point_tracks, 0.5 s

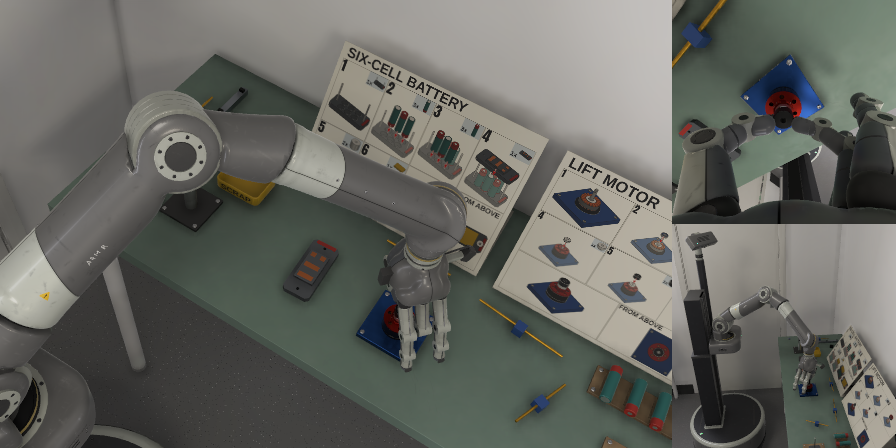R 118 149 1274, -9 58 81, 32 79 -53, 20, tips 0 -23 158, 30 95 176, 0 20 161, -30 95 176. Camera 1984, 10 -57 -81
0: (414.8, 272.3, 1.177)
1: (398.1, 298.7, 1.285)
2: (406.4, 318.0, 1.264)
3: (0.000, -0.023, 0.158)
4: (0.030, 0.095, 0.176)
5: (0.000, 0.020, 0.161)
6: (-0.030, 0.095, 0.176)

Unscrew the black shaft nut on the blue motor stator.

0: (415.0, 272.2, 1.177)
1: (395.2, 306.9, 1.274)
2: (409.3, 309.6, 1.274)
3: (0.000, -0.015, 0.154)
4: (0.030, 0.095, 0.177)
5: (0.000, 0.005, 0.153)
6: (-0.030, 0.095, 0.177)
